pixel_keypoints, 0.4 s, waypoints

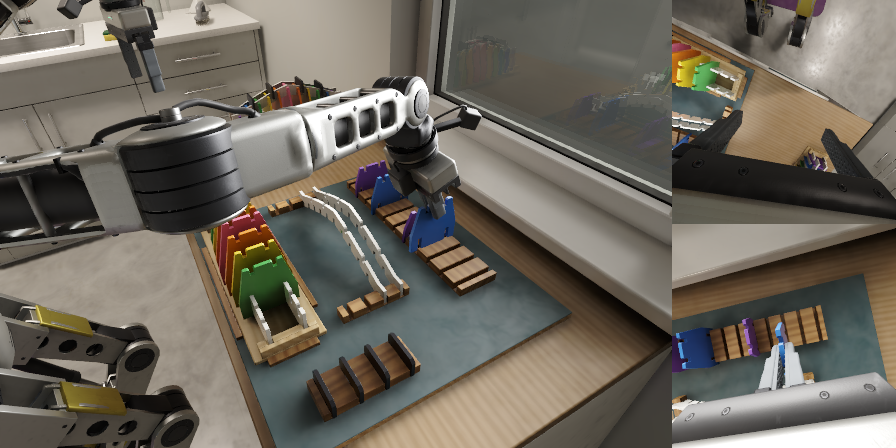R 159 -25 655, 39 61 69, 46 52 -72, 5. L -358 -276 767, 5 79 61, -64 -44 63, 110. Base. Camera 528, -5 -79 -61

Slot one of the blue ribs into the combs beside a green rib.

R477413390508494403514505406 L286175500 B500500500
